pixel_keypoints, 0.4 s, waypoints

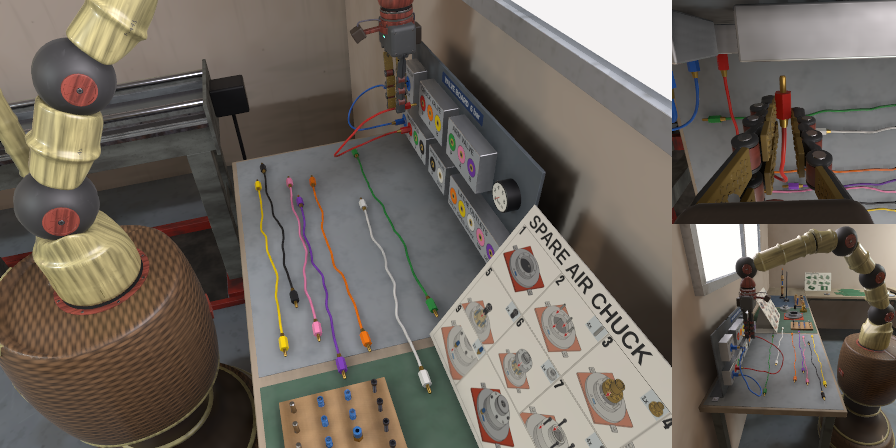R 138 -270 1080, 11 74 66, 22 63 -74, 12. Base. Camera 1506, -9 -74 -66

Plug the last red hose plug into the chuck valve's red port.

R561238502561314497564320506
